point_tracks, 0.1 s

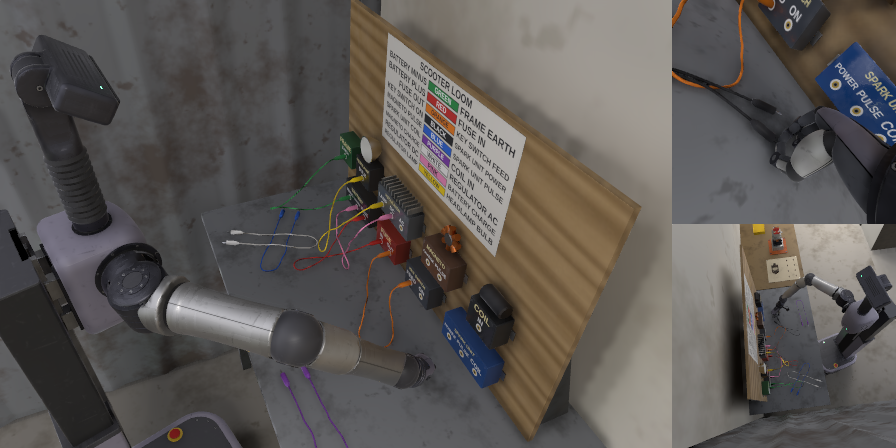R 173 354 1223, -11 67 73, 75 -43 50, 0, tips 14 33 90, 16 44 91, 5 37 56, -8 35 49. Base. Camera 1062, 0 -76 -65
0: (422.3, 351.5, 1.135)
1: (407.3, 379.7, 1.218)
2: (413.2, 374.7, 1.229)
3: (0.014, 0.033, 0.090)
4: (0.016, 0.044, 0.091)
5: (0.005, 0.037, 0.056)
6: (-0.008, 0.035, 0.049)
base: (0.000, 0.000, 0.000)

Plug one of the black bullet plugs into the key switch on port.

0: (410.9, 364.7, 1.110)
1: (397.4, 390.5, 1.197)
2: (405.0, 387.0, 1.204)
3: (0.015, 0.034, 0.089)
4: (0.016, 0.042, 0.090)
6: (-0.008, 0.036, 0.049)
